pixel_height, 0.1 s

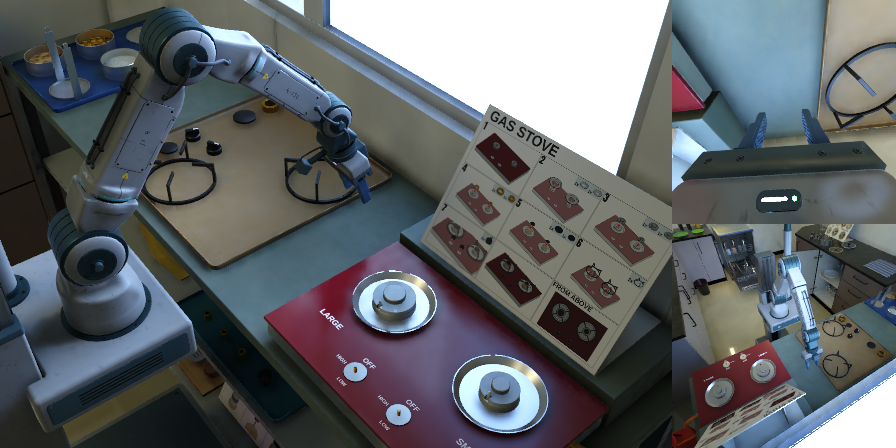R 42 1004 1252, 26 95 18, -57 0 82, 50. Base. Camera 1114, 0 66 75, 100 0 0

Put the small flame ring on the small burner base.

R344175106502492498500
